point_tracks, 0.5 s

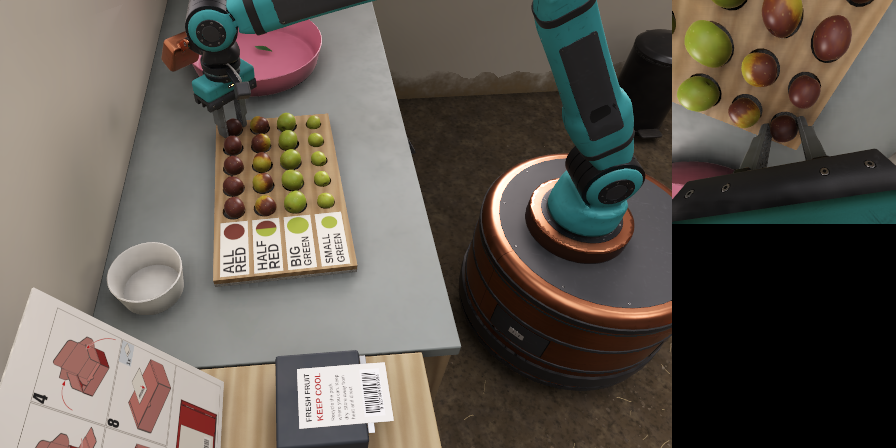R -206 -197 1060, 0 65 76, -69 55 -47, 36. Camera 721, 0 -64 -77
0: (221.8, 72.1, 0.968)
1: (242.4, 117.6, 1.073)
2: (220.3, 130.7, 1.046)

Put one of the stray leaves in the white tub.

0: (218.3, 46.6, 0.953)
1: (241.8, 94.0, 1.060)
2: (215.1, 109.4, 1.029)
